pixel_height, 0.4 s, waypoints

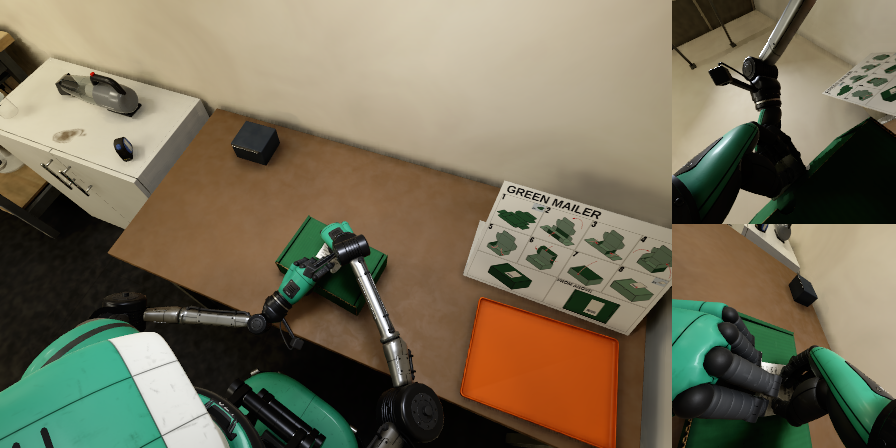R -66 932 429, 8 100 3, -48 2 88, 21, tips 14 29 124, 21 64 125, 4 65 125, -12 65 122, -28 67 110. L -90 920 379, 58 44 69, -42 88 -22, 8, tips 15 -37 123, 23 -58 125, 7 -61 126, -10 -42 57, -22 -42 51. Base. Camera 1027, -6 87 48, 100 7 0

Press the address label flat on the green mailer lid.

R336252085499500500499t501501500i500502501m500500500r500500500 L326265109500500500514t501508501i501493500m500496500r500501507l501502505 B500500500
